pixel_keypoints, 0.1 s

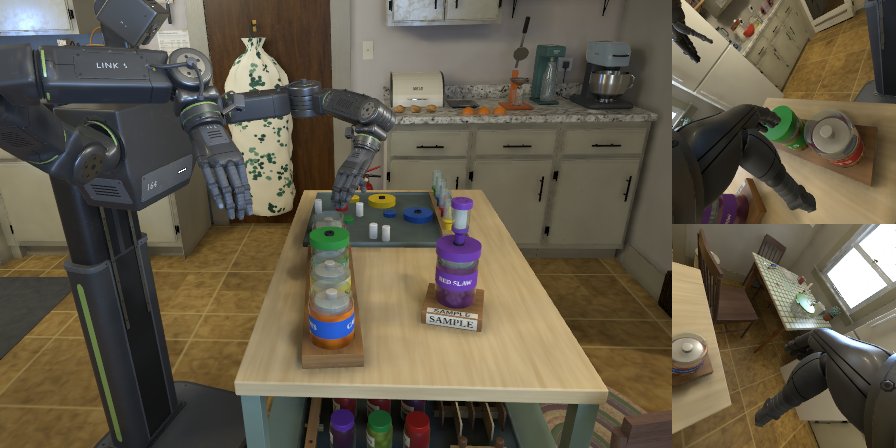R -160 -37 762, 3 92 40, 55 32 -77, 81, tips 13 -10 103, 18 89 104, 3 90 105, -11 90 102, -24 88 86. L 33 -64 1175, 3 92 40, 61 -33 72, 81, tips 13 18 100, 18 -96 100, 3 -97 101, -11 -97 98, -24 -95 81. Base. Camera 1447, -2 -92 -39

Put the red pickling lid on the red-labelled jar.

R387347501384449501409476501 L508384528519446528498465526t500501500i500499500m500499500r500499500l500500500 B500500500
